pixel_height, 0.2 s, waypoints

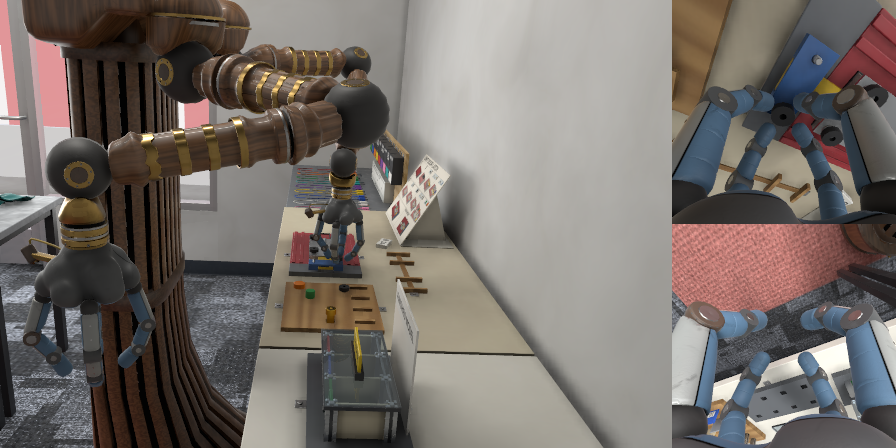R -326 445 729, 0 100 0, 93 0 37, 60, tips 0 -40 179, 40 0 179, 0 40 179, -40 0 179. L 39 583 1610, 0 100 1, -98 0 21, 37, tips 0 29 179, 29 0 179, 0 -28 179, -28 0 179. Base. Camera 644, 2 29 96, 100 -5 0

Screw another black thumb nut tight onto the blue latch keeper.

R094359199500500500501t500500500i500500501m500500501r500500501 L337254061500447500499t500500500i500500500m500499500r500500500 B500500500
